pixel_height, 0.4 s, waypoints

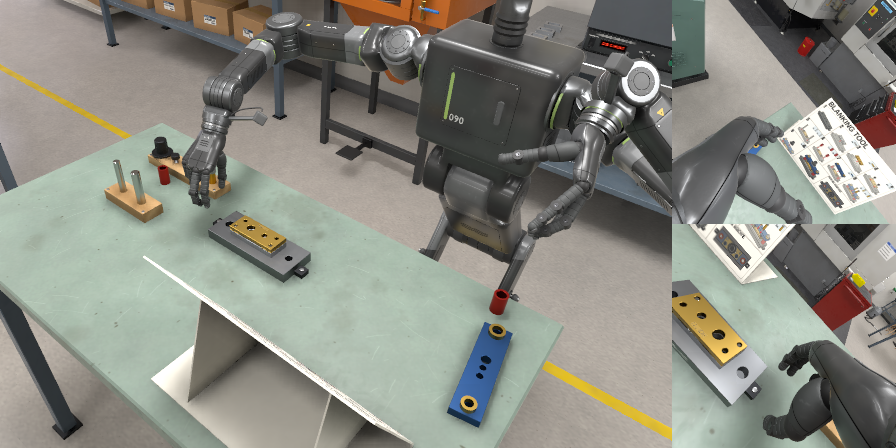R -249 731 993, 0 100 0, -37 0 -93, 62, tips 15 8 124, 24 85 125, 7 85 126, -10 40 63, -21 39 58. L 291 446 636, -88 47 -4, -25 -40 88, 96, tips 15 12 123, 21 -106 124, 4 -106 125, -13 -107 122, -28 -104 102. Base. Camera 816, 3 63 77, 100 -5 0

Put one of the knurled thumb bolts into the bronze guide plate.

R187157087500462500501t500499500i499500500m500501500r500500503l500500502 L520190370 B500500500
